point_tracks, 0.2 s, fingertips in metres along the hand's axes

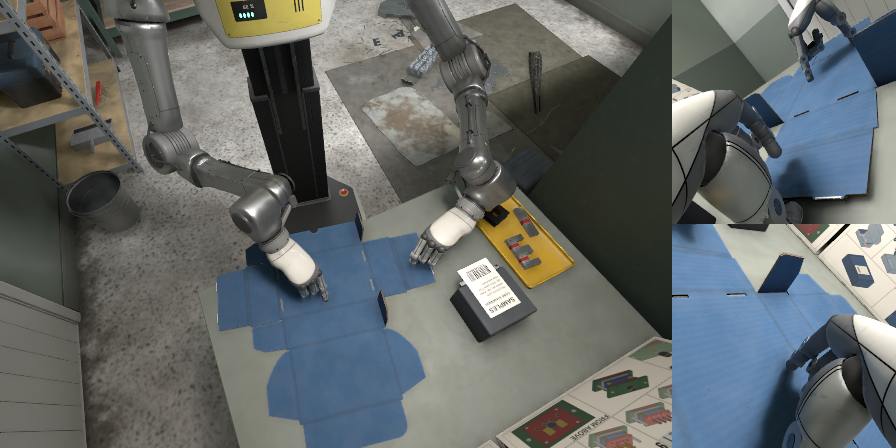R -64 137 795, 5 53 85, 70 59 -40, 71, tips 9 -10 132, 17 106 136, 7 47 80, -11 44 71. L 208 81 816, -23 68 70, 71 -37 60, 30, tips 14 -19 123, 16 -83 124, 7 -47 80, -11 -44 71. Base. Camera 766, -3 -51 -86
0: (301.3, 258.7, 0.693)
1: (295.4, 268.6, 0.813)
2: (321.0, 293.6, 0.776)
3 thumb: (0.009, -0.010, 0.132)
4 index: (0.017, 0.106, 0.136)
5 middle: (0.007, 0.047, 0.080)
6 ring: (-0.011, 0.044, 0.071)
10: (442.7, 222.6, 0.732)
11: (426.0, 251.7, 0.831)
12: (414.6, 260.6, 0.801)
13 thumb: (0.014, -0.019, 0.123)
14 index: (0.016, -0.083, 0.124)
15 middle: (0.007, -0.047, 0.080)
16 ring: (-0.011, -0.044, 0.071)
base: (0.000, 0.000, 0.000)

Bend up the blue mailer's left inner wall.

0: (301.6, 259.6, 0.698)
1: (297.6, 270.9, 0.815)
2: (318.8, 291.7, 0.785)
3 thumb: (0.010, -0.005, 0.133)
4 index: (0.018, 0.099, 0.138)
10: (439.3, 223.6, 0.733)
11: (423.1, 252.6, 0.831)
12: (411.6, 261.6, 0.801)
14 index: (0.017, -0.083, 0.123)
